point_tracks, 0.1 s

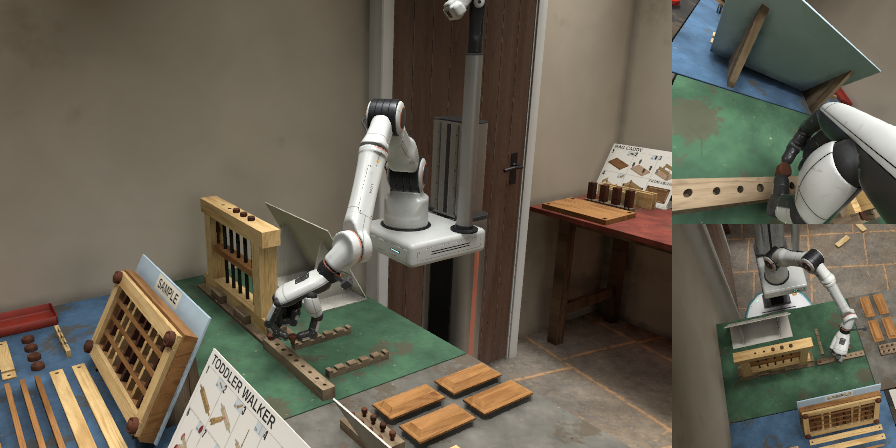R -114 300 1609, -9 96 28, -100 -7 -6, 7, tips 24 45 155, 25 85 157, 9 62 97, -14 58 86, -30 57 78. Base. Camera 1595, 0 -96 -29
0: (294.1, 296.2, 1.576)
1: (296.0, 339.5, 1.610)
2: (285.7, 338.9, 1.609)
3: (0.024, 0.045, 0.155)
4: (0.025, 0.085, 0.157)
5: (0.009, 0.062, 0.097)
6: (-0.014, 0.058, 0.086)
7: (-0.030, 0.057, 0.078)
base: (0.000, 0.000, 0.000)

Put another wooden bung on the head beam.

0: (283.4, 279.0, 1.575)
1: (284.9, 322.3, 1.612)
2: (275.8, 321.6, 1.611)
3: (0.025, 0.048, 0.154)
4: (0.025, 0.083, 0.156)
